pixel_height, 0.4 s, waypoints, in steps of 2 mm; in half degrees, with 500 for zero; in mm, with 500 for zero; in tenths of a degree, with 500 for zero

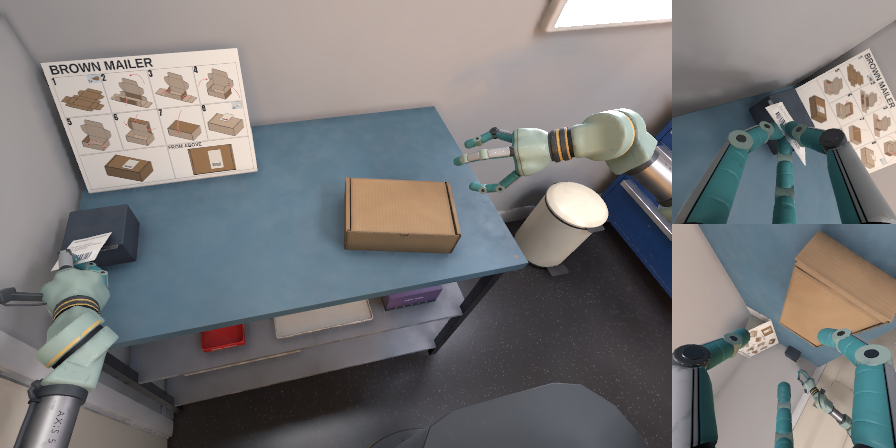R 302 541 558, -76 59 27, -21 17 -96, 86, tips 0 -51 147, 44 25 147, -44 25 146. L -454 621 344, -52 39 75, -9 -91 41, 0, tips 0 9 147, 5 -4 146, -6 -2 145. Base. Camera 1544, 4 81 59, 100 -4 0

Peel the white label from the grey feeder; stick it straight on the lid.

R465163498500500500501t500499500i500500500m500500500 L124252477499499500500t500491495i490506494m510504494 B500500500
